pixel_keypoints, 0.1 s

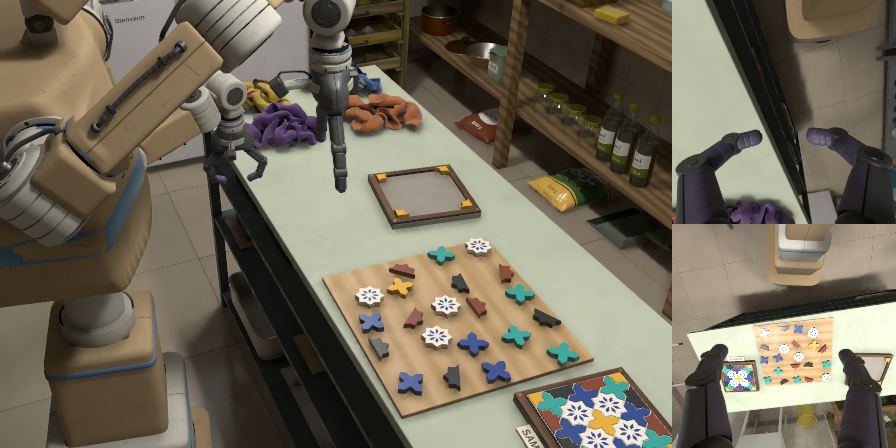R -8 -102 1191, 0 82 57, -21 -56 80, 126, tips 0 -74 146, 0 74 147. L -224 -95 1788, 2 78 63, -99 9 -9, 45, tips 0 31 130, 0 -31 131. Base. Camera 1843, 0 -82 -58

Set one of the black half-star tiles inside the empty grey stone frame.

R493290500 L393372500383442498412438499t500500500i500501500
